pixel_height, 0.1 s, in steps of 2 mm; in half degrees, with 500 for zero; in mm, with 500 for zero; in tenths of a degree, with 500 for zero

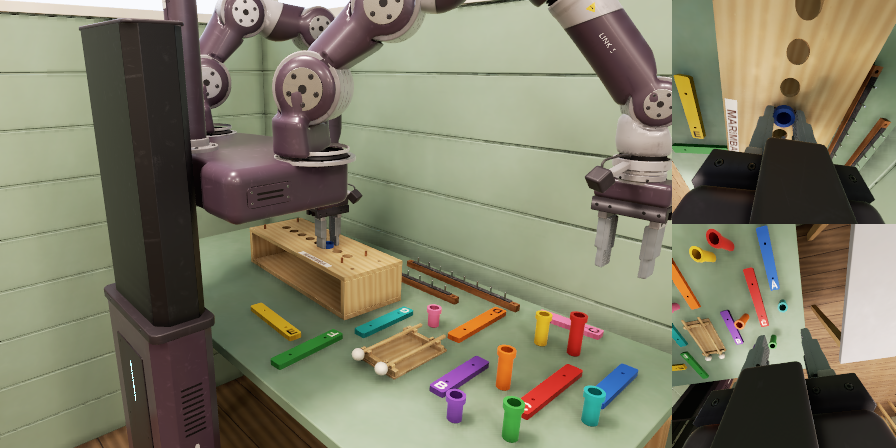R 412 268 678, 1 100 0, 65 0 -76, 47. L -20 418 1199, 0 100 0, 80 0 59, 29. Base. Camera 1298, 0 30 95, 100 0 0

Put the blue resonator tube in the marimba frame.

R623261515500500500500 L327240440500500500510 B500500500
